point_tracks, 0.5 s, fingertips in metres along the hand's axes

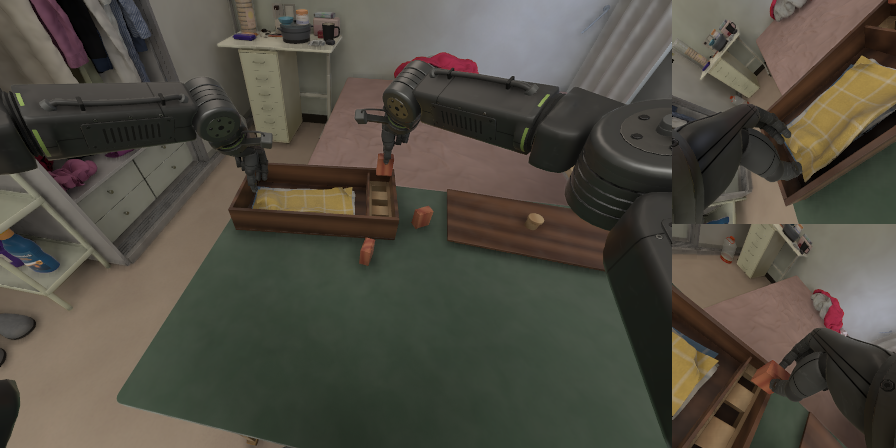R 116 -156 634, 0 70 72, 9 -71 70, 7, tips 13 25 104, 13 53 105, 5 38 52, -8 36 47, -18 35 43. L -169 -93 597, -1 77 63, -8 63 -77, 35, tips 13 -16 105, 20 -63 105, 6 -63 106, -8 -34 56, -17 -33 50. Base. Camera 480, 0 -69 -72
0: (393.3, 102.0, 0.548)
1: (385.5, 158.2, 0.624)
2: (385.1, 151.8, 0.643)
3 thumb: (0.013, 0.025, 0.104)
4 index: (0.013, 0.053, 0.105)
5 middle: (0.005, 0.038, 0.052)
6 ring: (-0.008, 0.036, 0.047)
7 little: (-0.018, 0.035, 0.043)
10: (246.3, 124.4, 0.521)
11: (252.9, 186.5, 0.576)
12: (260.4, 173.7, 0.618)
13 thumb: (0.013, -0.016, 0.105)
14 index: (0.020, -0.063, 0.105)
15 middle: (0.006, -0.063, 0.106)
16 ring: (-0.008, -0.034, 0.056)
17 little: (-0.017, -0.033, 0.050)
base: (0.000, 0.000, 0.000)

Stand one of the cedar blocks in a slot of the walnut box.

0: (390.3, 101.1, 0.554)
1: (383.0, 155.7, 0.634)
2: (382.7, 151.0, 0.648)
3 thumb: (0.014, 0.039, 0.100)
4 index: (0.015, 0.038, 0.100)
10: (246.3, 124.3, 0.521)
11: (253.0, 186.5, 0.576)
12: (260.5, 173.6, 0.618)
13 thumb: (0.013, -0.015, 0.105)
14 index: (0.020, -0.062, 0.105)
